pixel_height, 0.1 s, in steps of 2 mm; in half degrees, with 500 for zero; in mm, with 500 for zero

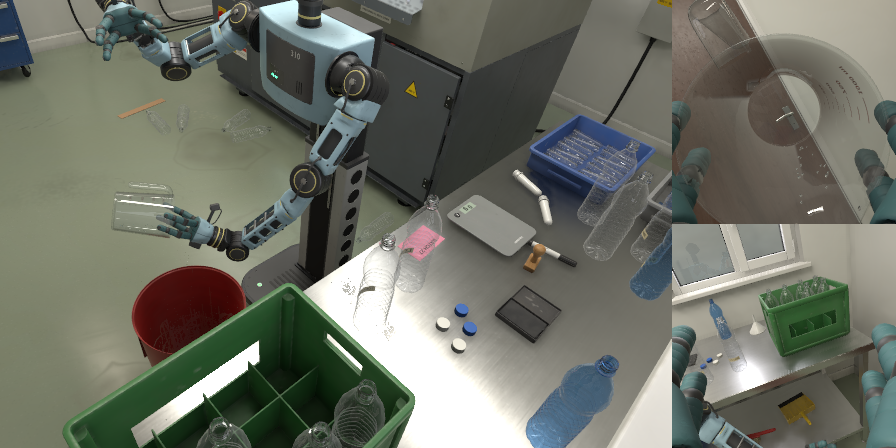R -413 476 1077, 48 7 -88, -87 21 -45, 112, tips 19 -66 131, 19 66 131, -19 66 131, -19 -66 131. L -378 913 970, -87 -48 -5, -31 48 82, 112, tips 20 66 128, 19 -68 128, -19 -61 130, -19 60 130. Camera 1834, 7 68 73, 100 -10 0

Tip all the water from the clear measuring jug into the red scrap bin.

R131039679500500500500 L162217459501500495491t499452501i500571494m500565492r500436491
